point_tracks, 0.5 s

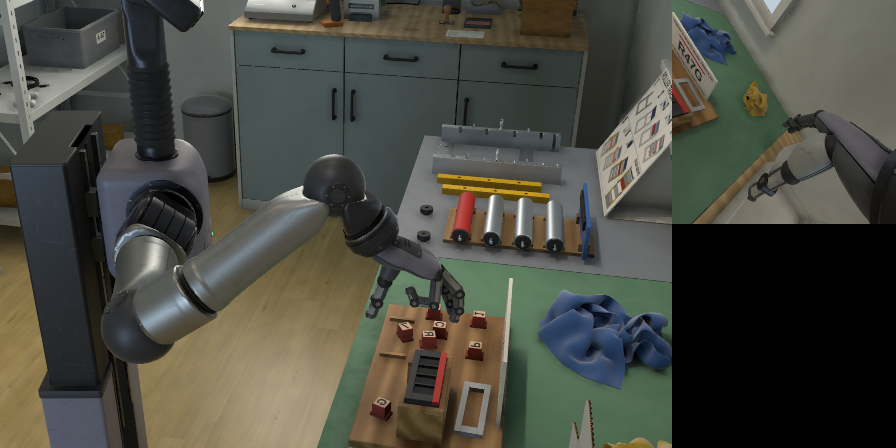R 94 107 1057, 0 89 46, 100 0 1, 81, tips 13 -11 103, 20 89 104, 5 90 105, -9 34 57. Base. Camera 951, 0 -89 -46
0: (416.4, 223.6, 1.002)
1: (370.9, 310.3, 1.056)
2: (452.7, 310.1, 1.057)
3: (0.013, -0.011, 0.103)
4: (0.020, 0.089, 0.104)
5: (0.005, 0.090, 0.105)
6: (-0.009, 0.034, 0.057)
base: (0.000, 0.000, 0.000)

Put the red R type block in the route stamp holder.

0: (419.6, 224.5, 1.072)
1: (391.0, 305.8, 1.127)
2: (439.3, 305.7, 1.127)
3: (0.013, 0.012, 0.104)
4: (0.020, 0.068, 0.105)
5: (0.005, 0.066, 0.105)
6: (-0.009, 0.034, 0.056)
